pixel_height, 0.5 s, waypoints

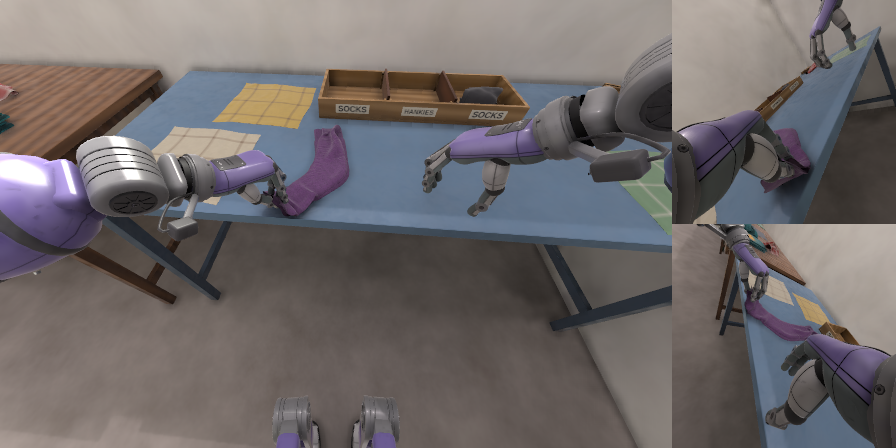R 191 273 255, 0 100 0, -72 0 70, 62, tips 15 8 125, 21 86 125, 4 86 126, -13 86 122. L -111 324 296, 25 94 23, -67 34 -66, 0, tips 15 -37 125, 22 -52 126, 4 -51 126, -12 -46 120. Base. Head 0 54. Camera 375, 0 81 59, 100 0 0

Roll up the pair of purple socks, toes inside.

R451195102500500500501t500500500i500500500m500500500r500500500 L285192055475500526501t502479492i498514494m500506497r500500500 B500500500 E500500
